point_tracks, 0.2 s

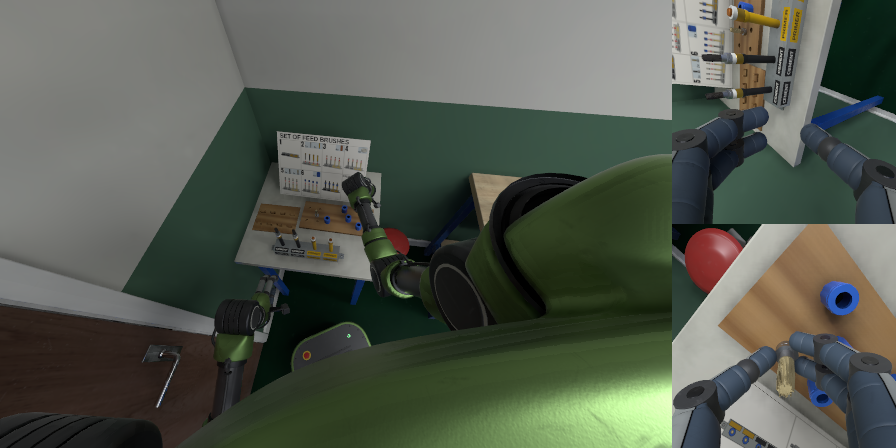R 121 -68 1017, 0 50 87, -74 58 -33, 11, tips 0 -15 146, 12 13 147, -12 14 147. L -207 201 728, 5 -31 95, -4 95 31, 26, tips 0 22 145, 12 -21 147, -12 -21 147. Base. Head -22 60. Camera 924, 0 -50 -87
0: (364.6, 191.7, 0.912)
1: (364.0, 206.1, 1.022)
2: (359.2, 210.0, 1.011)
3: (0.000, -0.015, 0.146)
4: (0.012, 0.013, 0.147)
5: (-0.012, 0.014, 0.147)
10: (257.5, 310.1, 0.614)
11: (271.6, 291.0, 0.735)
12: (270.9, 278.9, 0.721)
13: (0.000, 0.022, 0.145)
14: (0.012, -0.021, 0.147)
15: (-0.012, -0.021, 0.147)
base: (0.000, 0.000, 0.000)
head: (-0.392, 1.044)

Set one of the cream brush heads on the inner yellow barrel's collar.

0: (352.4, 196.0, 0.864)
1: (352.2, 211.4, 0.971)
2: (349.0, 214.2, 0.964)
3: (0.000, -0.012, 0.145)
4: (0.012, 0.012, 0.146)
5: (-0.012, 0.011, 0.146)
10: (257.3, 310.3, 0.614)
11: (271.5, 291.1, 0.735)
12: (270.8, 278.9, 0.720)
head: (-0.389, 1.042)
